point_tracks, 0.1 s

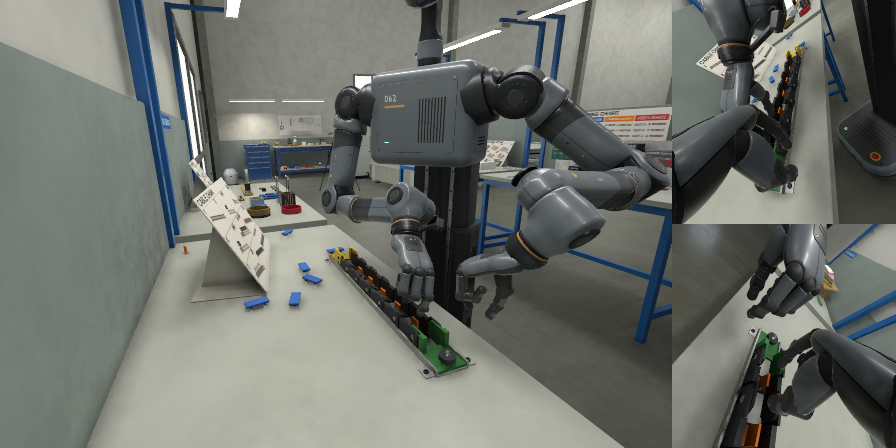R 154 160 670, -14 97 18, 11 20 -97, 25, tips 16 18 124, 26 75 125, 6 44 75, -13 40 67. L 265 156 613, -1 96 29, 77 19 -61, 12, tips 17 -26 123, 25 -66 125, 6 -44 75, -13 -40 67. Base. Camera 410, -3 -96 -27
0: (421.9, 245.1, 0.648)
1: (407.1, 297.1, 0.692)
2: (414.4, 306.6, 0.648)
3: (0.016, 0.018, 0.124)
4: (0.026, 0.075, 0.125)
5: (0.006, 0.044, 0.075)
6: (-0.013, 0.040, 0.067)
10: (486.6, 246.5, 0.578)
11: (486.4, 309.7, 0.603)
12: (468.6, 303.7, 0.623)
13: (0.017, -0.026, 0.123)
14: (0.025, -0.066, 0.125)
15: (0.006, -0.044, 0.075)
16: (-0.013, -0.040, 0.067)
base: (0.000, 0.000, 0.000)

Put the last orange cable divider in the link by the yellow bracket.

0: (405.4, 231.2, 0.669)
1: (394.3, 282.7, 0.714)
2: (400.4, 290.9, 0.670)
5: (0.006, 0.044, 0.074)
10: (486.3, 246.2, 0.578)
11: (486.2, 309.5, 0.604)
12: (468.3, 303.5, 0.623)
15: (0.006, -0.043, 0.075)
16: (-0.013, -0.040, 0.066)
